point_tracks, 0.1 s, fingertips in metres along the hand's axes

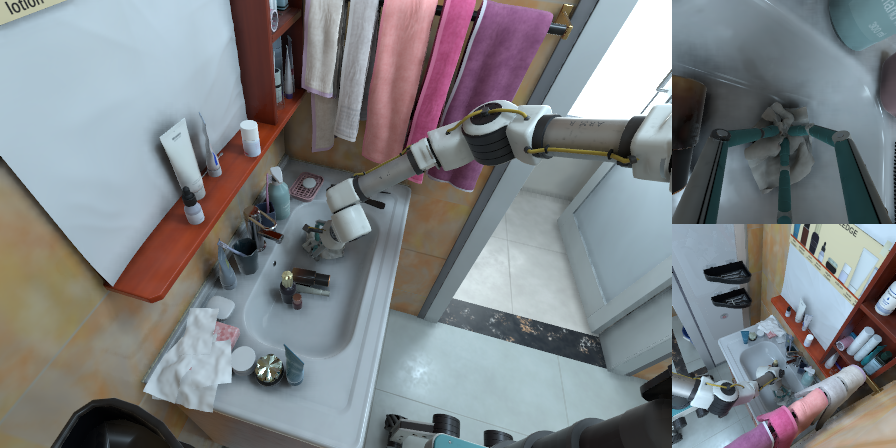R -53 61 1100, -31 20 93, 56 -75 35, 13, tips 0 -15 198, 11 7 199, -9 6 199. Base. Camera 895, 6 -66 -75
0: (329.5, 235.8, 0.989)
1: (315.2, 246.2, 1.095)
2: (321.2, 238.2, 1.106)
3 thumb: (0.000, -0.015, 0.198)
4 index: (0.011, 0.007, 0.199)
5 middle: (-0.009, 0.006, 0.199)
base: (0.000, 0.000, 0.000)

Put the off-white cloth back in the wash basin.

0: (329.6, 235.6, 0.988)
1: (312.4, 249.8, 1.088)
2: (324.0, 234.4, 1.110)
3 thumb: (0.000, -0.029, 0.199)
4 index: (0.025, 0.015, 0.200)
5 middle: (-0.026, 0.014, 0.199)
